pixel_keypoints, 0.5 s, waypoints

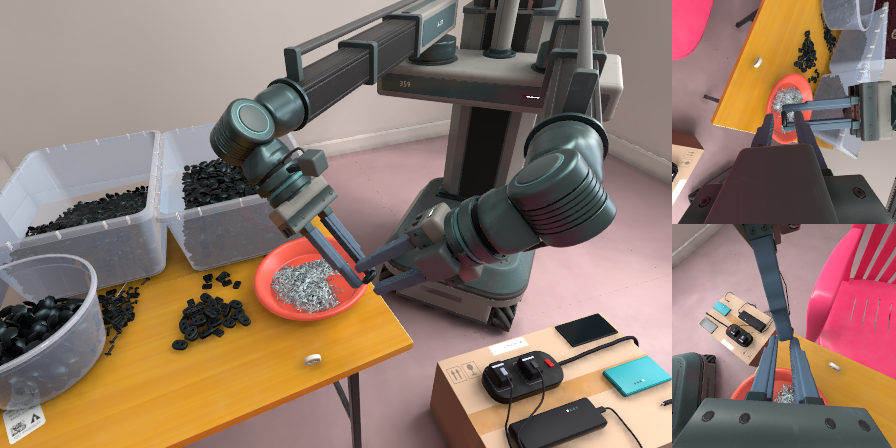R 32 66 521, 63 76 14, -65 62 -45, 16. L 50 67 501, -61 38 70, -63 -76 -14, 28. Camera 1102, -6 -80 -60

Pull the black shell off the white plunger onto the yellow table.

R465472498526565494518580507 L613529495533567500543584492
